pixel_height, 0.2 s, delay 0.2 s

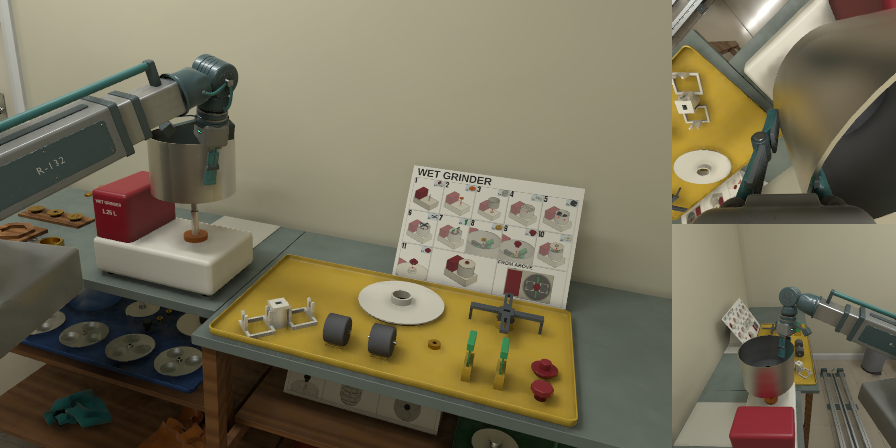R -264 368 1176, -13 97 19, -54 -23 81, 12. Base. Camera 654, 2 37 93, 100 -5 0

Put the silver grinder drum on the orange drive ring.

R207192245505500503488
